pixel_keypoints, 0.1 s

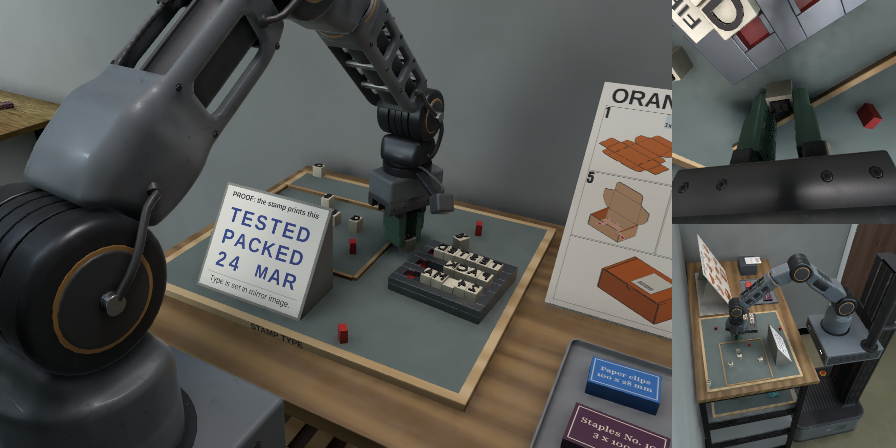R 100 13 890, -1 88 47, -85 24 -47, 19. Base. Camera 469, 0 -88 -47

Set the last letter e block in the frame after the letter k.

R572382483576491483558500485 B500500500
